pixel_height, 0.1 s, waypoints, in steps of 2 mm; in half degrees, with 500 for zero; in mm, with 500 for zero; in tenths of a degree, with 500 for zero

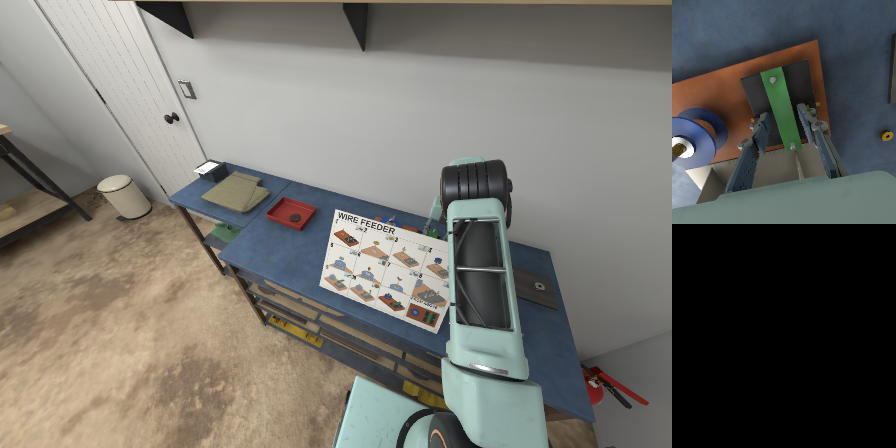R 379 665 573, 0 100 0, 91 0 -41, 48. Base. Camera 1542, 0 71 70, 100 0 0

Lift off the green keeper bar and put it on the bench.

R432238439500500500460 B500500500
